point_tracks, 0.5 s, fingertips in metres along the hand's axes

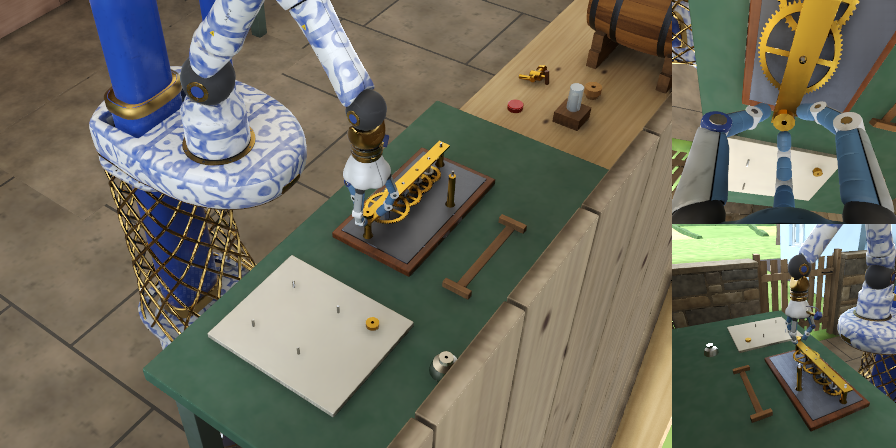R 63 -26 1708, 4 72 70, 62 53 -58, 35, tips 0 -26 146, 22 13 146, -22 13 146. Base. Camera 2094, -4 -71 -70
0: (366.0, 164.4, 1.624)
1: (358.0, 203.0, 1.723)
2: (375.4, 217.3, 1.692)
3 thumb: (0.000, -0.026, 0.146)
4 index: (0.022, 0.013, 0.146)
5 middle: (-0.022, 0.013, 0.146)
base: (0.000, 0.000, 0.000)

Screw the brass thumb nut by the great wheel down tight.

0: (365.5, 164.6, 1.623)
1: (352.9, 211.6, 1.706)
2: (379.9, 208.4, 1.709)
3 thumb: (0.000, -0.026, 0.147)
5 middle: (-0.021, 0.012, 0.147)
